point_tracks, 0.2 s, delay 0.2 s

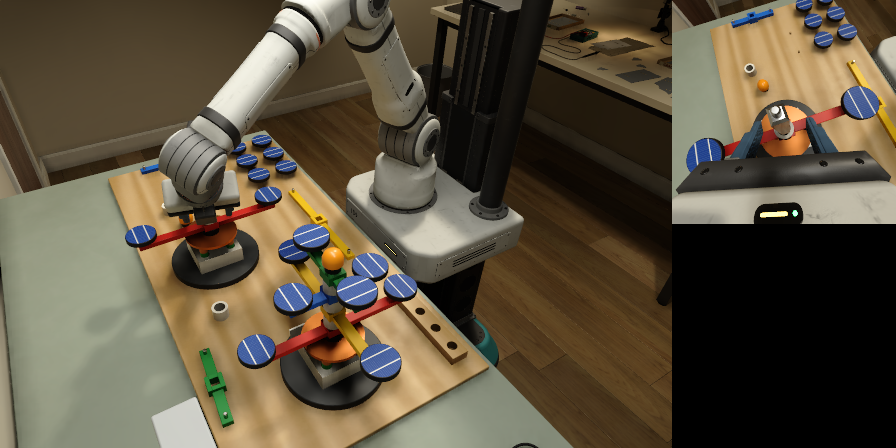R -224 -20 884, -16 28 95, 96 -16 21, 62. Camera 1508, 0 -78 -63
0: (199.6, 187.5, 0.771)
1: (182.0, 215.0, 0.876)
2: (229.8, 207.6, 0.893)

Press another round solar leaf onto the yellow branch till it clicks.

0: (191.3, 150.9, 0.737)
1: (176.9, 182.8, 0.845)
2: (226.7, 177.6, 0.858)
